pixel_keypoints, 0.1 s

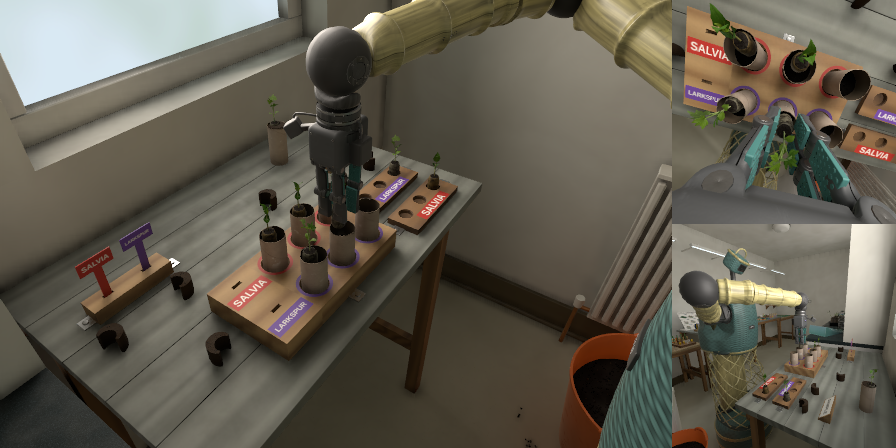R 5 -33 757, 0 78 63, 58 -51 63, 22. Camera 1451, 0 -78 -62

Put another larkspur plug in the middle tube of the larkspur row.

R502379510495484511508467507
